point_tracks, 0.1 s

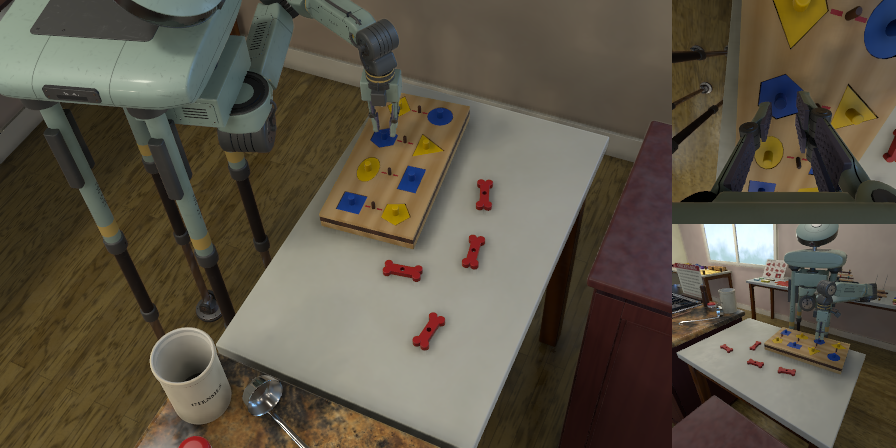R 112 -229 1986, 11 63 77, 98 8 -20, 27. Base. Camera 1501, -10 -62 -78
0: (380.3, 84.2, 1.893)
1: (373.6, 122.7, 1.991)
2: (394.1, 123.9, 1.981)
base: (0.000, 0.000, 0.000)

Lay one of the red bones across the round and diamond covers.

0: (392.4, 84.5, 1.868)
1: (382.1, 123.4, 1.967)
2: (408.5, 124.9, 1.955)
